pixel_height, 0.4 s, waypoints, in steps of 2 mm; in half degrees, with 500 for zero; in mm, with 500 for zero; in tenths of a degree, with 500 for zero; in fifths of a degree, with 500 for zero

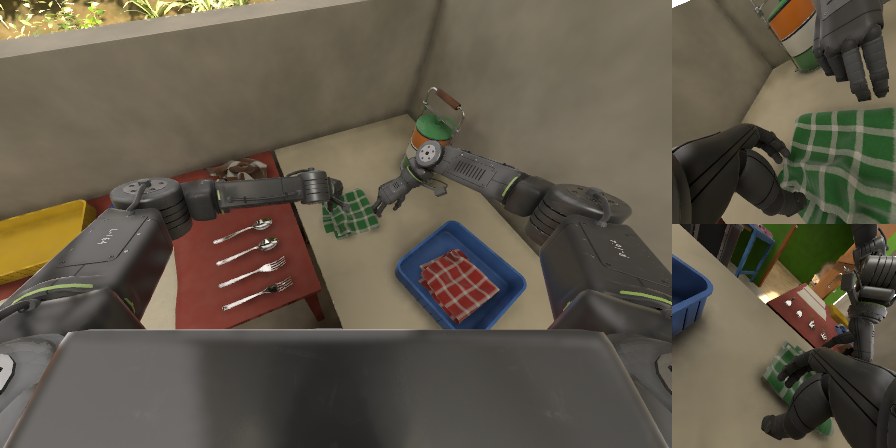R 158 581 382, -1 100 0, -94 -1 -35, 43, tips 13 11 105, 20 67 105, 5 67 105, -8 34 55, -18 32 50. L -6 575 410, 0 100 0, -34 0 -94, 44, tips 13 -11 105, 20 -67 105, 5 -68 105, -8 -33 55, -18 -33 50. Base. Head 0 60. Camera 1432, 0 87 50, 100 0 0

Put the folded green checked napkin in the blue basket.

R385210426500503500499t500500500i500500500m500500500r500500500l500500500 L338195430500531500499t500499500i500499500m500500500r500500500l500501499 B500500500 E501500
